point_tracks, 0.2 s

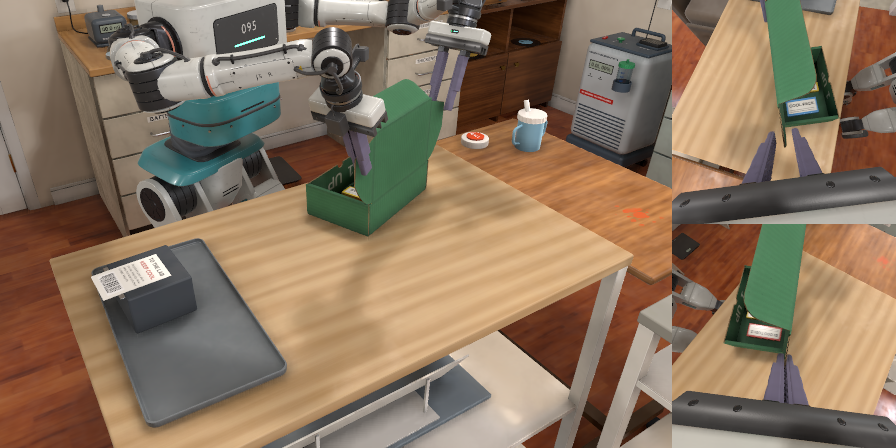R 50 -109 1134, 22 61 76, 82 31 -48, 2. L 232 -268 1332, -22 94 24, -81 -32 49, 30. Base. Camera 695, -1 -84 -54
0: (348.9, 118.0, 1.042)
1: (356.8, 163.5, 1.139)
2: (366.6, 166.6, 1.128)
10: (454.0, 47.1, 1.303)
11: (429.4, 99.6, 1.344)
12: (449.6, 104.5, 1.320)
base: (0.000, 0.000, 0.000)

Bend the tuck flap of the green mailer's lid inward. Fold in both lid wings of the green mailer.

0: (349.0, 118.4, 1.042)
1: (357.2, 163.9, 1.139)
2: (366.2, 166.8, 1.129)
10: (450.8, 58.5, 1.308)
11: (432.5, 112.0, 1.343)
12: (440.5, 114.0, 1.333)
